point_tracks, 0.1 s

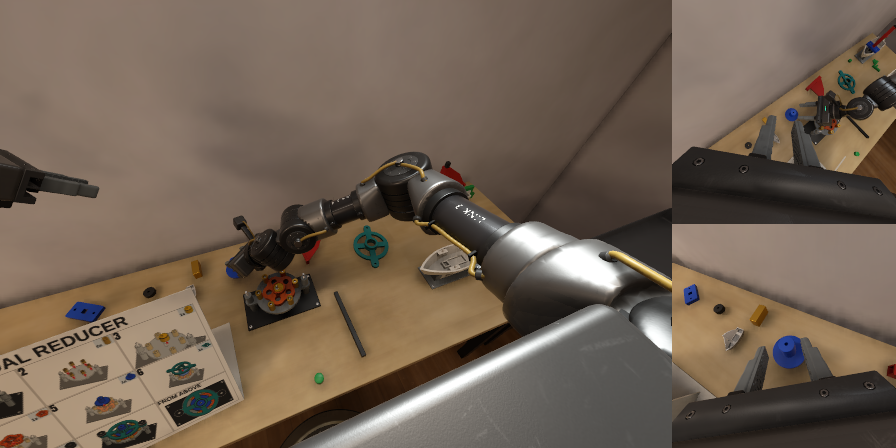R -272 90 733, -66 16 74, 49 -66 58, 46. L -429 -62 451, 31 9 95, 87 37 -32, 23. Base. Camera 712, 0 -66 -75
0: (255.1, 252.4, 0.644)
1: (227.4, 264.9, 0.714)
2: (244.2, 247.4, 0.752)
10: (-33.2, 166.0, 0.338)
11: (88.9, 190.8, 0.444)
12: (74.6, 182.6, 0.458)
base: (0.000, 0.000, 0.000)

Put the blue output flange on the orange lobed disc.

0: (256.1, 254.8, 0.651)
1: (228.7, 266.7, 0.721)
2: (245.4, 249.3, 0.759)
10: (-32.8, 165.9, 0.338)
11: (89.2, 190.7, 0.444)
12: (74.9, 182.5, 0.458)
